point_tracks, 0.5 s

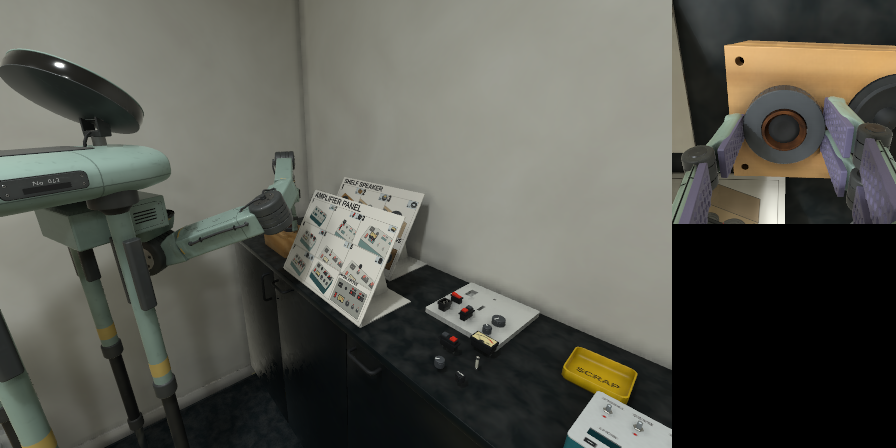R -179 1 1227, 3 95 32, -61 -24 76, 56. Base. Camera 509, -2 -95 -32
0: (286.8, 193.4, 1.188)
1: (294.2, 225.8, 1.199)
2: (284.5, 221.1, 1.256)
base: (0.000, 0.000, 0.000)

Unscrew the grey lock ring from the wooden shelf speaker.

0: (286.8, 193.6, 1.189)
1: (299.2, 224.5, 1.214)
2: (279.2, 222.8, 1.240)
